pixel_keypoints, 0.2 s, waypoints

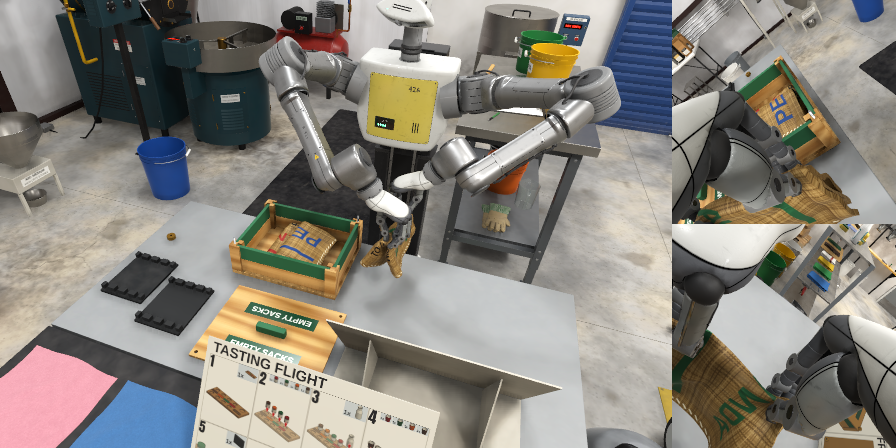R 145 37 1142, -1 80 60, 95 20 -25, 2, tips 16 36 135, 26 53 136, 8 55 136, -12 52 132. L 186 -35 1238, -4 80 60, 95 22 -22, 3, tips 17 -39 135, 26 -56 136, 10 -60 136, -12 -52 132. Base. Camera 918, 2 -80 -60

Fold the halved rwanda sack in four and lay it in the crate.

R551461504545518503550519505t507549473i491473485m497483491r500500500 L565423504561479505556477503t507451472i493527485m496517491r500501499 B500500500
